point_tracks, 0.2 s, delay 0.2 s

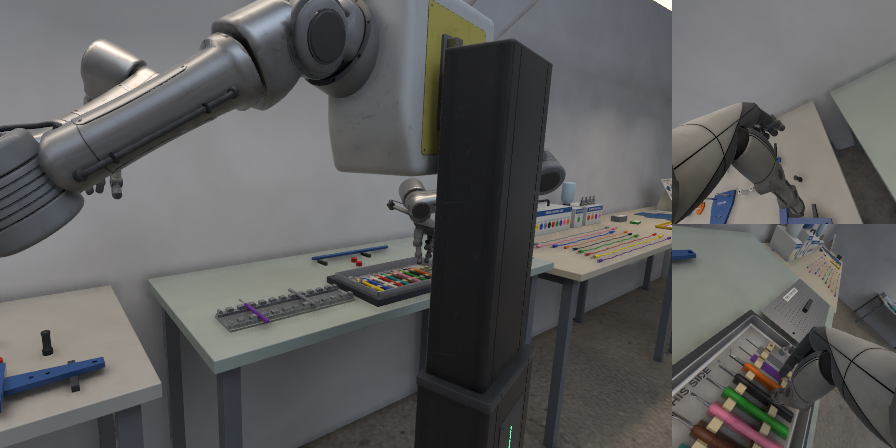R 280 111 1309, -9 99 12, 77 -1 64, 12, tips 15 29 135, 17 67 136, 7 48 72, -11 45 64. L -439 -67 789, -1 98 18, 77 13 -63, 104, tips 9 10 133, 25 -112 135, 6 -113 135, -11 -113 131. Base. Camera 1261, 2 -98 -18
0: (427.3, 220.6, 1.295)
1: (419.6, 258.2, 1.299)
2: (425.9, 257.6, 1.319)
3: (0.015, 0.029, 0.135)
4: (0.017, 0.067, 0.136)
5: (0.007, 0.048, 0.072)
6: (-0.011, 0.045, 0.064)
10: (100.6, 124.1, 0.767)
11: (120.3, 190.8, 0.750)
12: (93.5, 186.0, 0.828)
13: (0.009, 0.010, 0.133)
14: (0.025, -0.112, 0.135)
15: (0.006, -0.113, 0.135)
16: (-0.011, -0.113, 0.131)
base: (0.000, 0.000, 0.000)

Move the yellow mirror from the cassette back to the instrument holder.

0: (418.0, 218.1, 1.281)
1: (415.3, 256.8, 1.279)
2: (417.5, 255.8, 1.301)
3: (0.016, 0.035, 0.134)
4: (0.017, 0.066, 0.136)
5: (0.007, 0.047, 0.078)
6: (-0.010, 0.043, 0.071)
10: (100.8, 124.0, 0.767)
11: (120.6, 190.8, 0.750)
12: (93.7, 185.9, 0.828)
